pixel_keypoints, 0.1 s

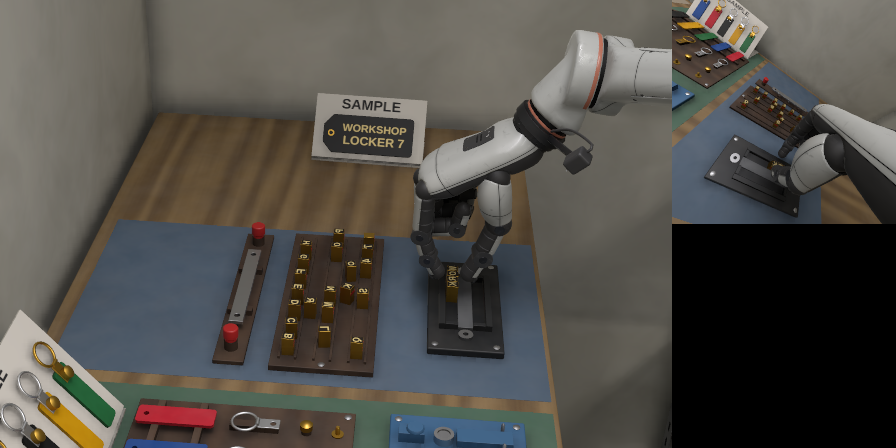R 143 51 1367, -4 86 50, -99 -11 11, 6, tips 22 47 176, 22 86 178, 9 62 97, -14 58 87, -31 57 78. Base. Camera 799, 3 -86 -51

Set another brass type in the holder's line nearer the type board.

R616417492616550491599545493t500500500i500500500m500498506r500500503l501498504
